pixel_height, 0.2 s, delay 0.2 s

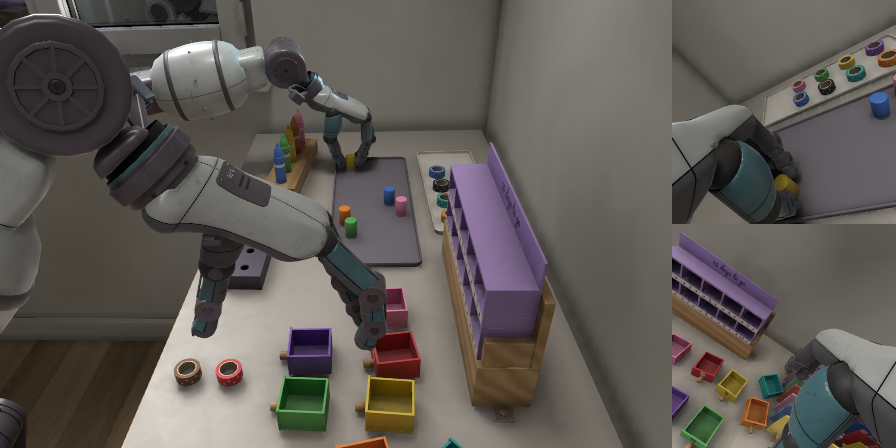R -60 326 345, 0 100 0, 100 0 -2, 119, tips 21 -14 152, 30 130 154, 6 130 155. L 11 520 1058, 4 100 1, -97 4 -24, 15, tips 21 -37 154, 34 -71 155, 9 -74 155. Base. Camera 554, -2 55 84, 100 4 0

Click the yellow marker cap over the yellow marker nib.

R283319228 L338138080500499500485t501488497i499502499m500507498 B500500500
